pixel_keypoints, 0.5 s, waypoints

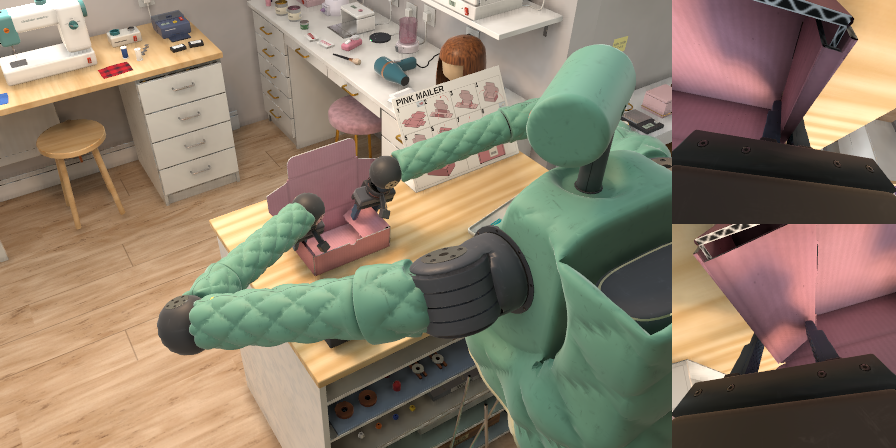R 83 -33 1924, -24 50 83, -88 25 -40, 58. L -107 59 1868, -17 46 87, -88 33 -34, 9. Base. Camera 1251, -4 -78 -63

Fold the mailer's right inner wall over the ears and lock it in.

R537461510535488508523495517 L467502501459532501465529500 B500500500
